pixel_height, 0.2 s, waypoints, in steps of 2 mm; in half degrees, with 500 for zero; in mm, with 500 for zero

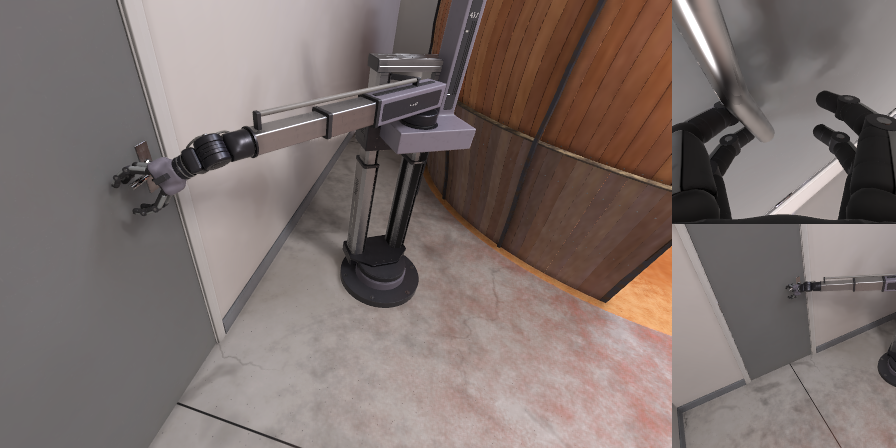R -491 489 695, -87 48 -14, 50 83 -24, 60, tips 18 -38 147, 18 38 147, -18 38 147, -18 -38 147. Camera 1484, 4 62 78, 100 -7 0

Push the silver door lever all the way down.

R132200489499502491501t500500500i500500500m500500500r500500500
